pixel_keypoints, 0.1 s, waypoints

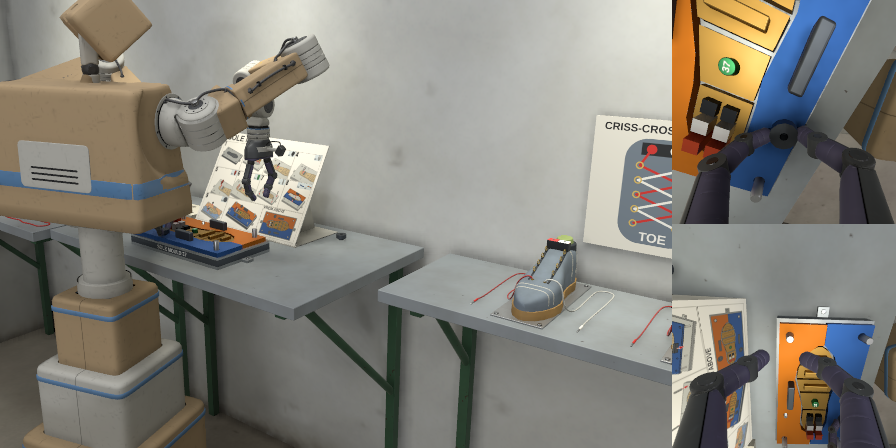R -202 -80 1836, -1 96 28, -62 21 -75, 30, tips 0 -23 146, 0 24 146. L -467 12 1878, -1 96 28, -22 27 -94, 23, tips 0 20 146, 0 -20 146. Base. Camera 593, 0 -96 -28

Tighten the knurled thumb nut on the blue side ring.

R422387500t500499499i500500500 L325441500325507504331503497t500501500i500499500 B500500500
